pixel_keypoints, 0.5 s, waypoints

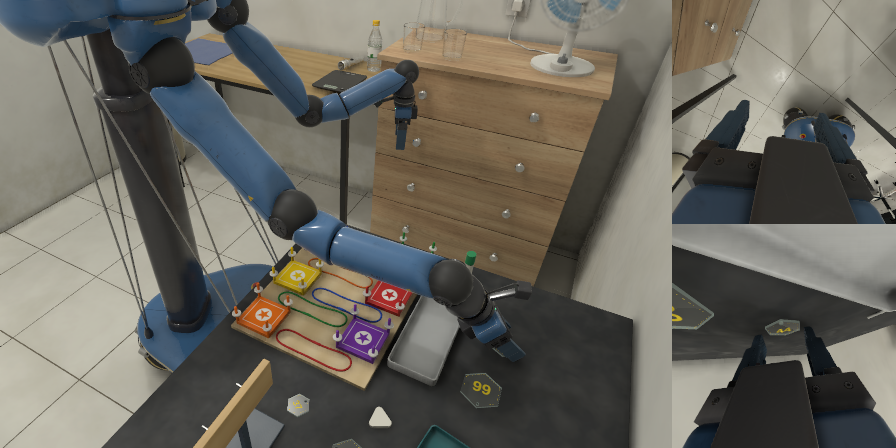R 333 224 887, 64 57 53, -11 -61 79, 56. L 215 -287 1544, -1 79 61, -9 61 -79, 94. Base. Camera 739, 1 -79 -61

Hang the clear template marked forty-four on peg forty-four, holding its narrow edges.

R640631505672686523665663488 L566321500 B500500500
